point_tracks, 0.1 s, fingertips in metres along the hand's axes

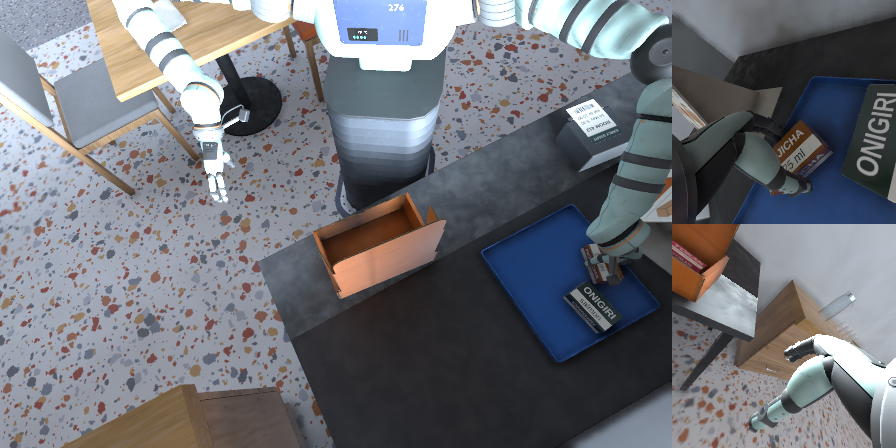R -264 -105 915, 11 46 88, -10 89 -45, 81, tips 13 -10 103, 18 89 104, 4 90 105. L 596 83 832, -2 39 92, -99 9 -6, 63, tips 13 -2 105, 18 -77 106, 4 -77 105. Base. Camera 1682, -12 -38 -92
0: (206.6, 148.9, 0.809)
1: (231.3, 163.1, 0.937)
2: (221.9, 197.7, 0.892)
3 thumb: (0.013, -0.010, 0.103)
4 index: (0.018, 0.089, 0.104)
5 middle: (0.004, 0.090, 0.105)
10: (646.2, 241.8, 0.721)
11: (586.2, 262.4, 0.829)
12: (621.8, 258.8, 0.834)
13 thumb: (0.013, -0.002, 0.105)
14 index: (0.018, -0.077, 0.106)
15 middle: (0.004, -0.077, 0.105)
base: (0.000, 0.000, 0.000)

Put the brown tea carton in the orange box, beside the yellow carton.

3 thumb: (0.013, -0.011, 0.103)
10: (646.5, 241.3, 0.721)
11: (586.3, 261.9, 0.829)
12: (622.1, 258.3, 0.834)
